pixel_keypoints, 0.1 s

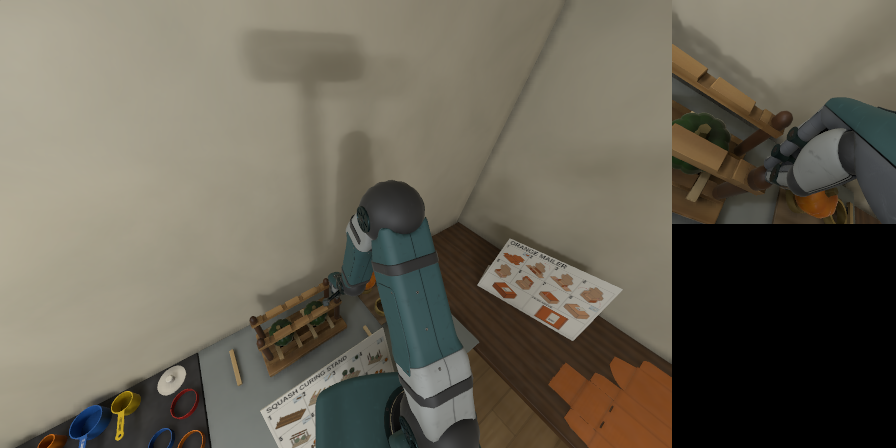R 2 268 856, 3 78 63, -36 -58 73, 0, tips 15 41 124, 23 49 125, 7 50 125. Base. Camera 1034, 0 -73 -68

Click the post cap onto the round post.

R498575508500608507498602507t500507498i499495499m500497499 B500500500
